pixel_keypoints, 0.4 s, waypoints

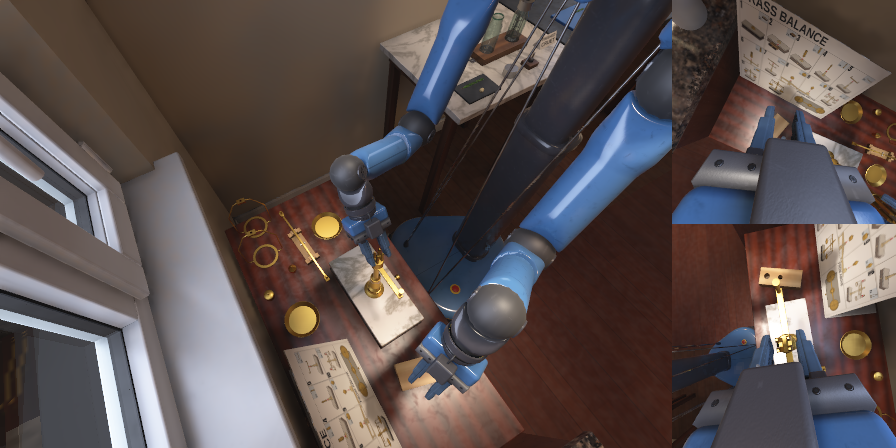R 101 75 797, 34 81 48, -86 48 -19, 34. L 160 288 607, -29 74 60, -71 -59 38, 27. Base. Camera 1054, -6 -48 -88

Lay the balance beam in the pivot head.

R519460469545516471525533471 L620684500
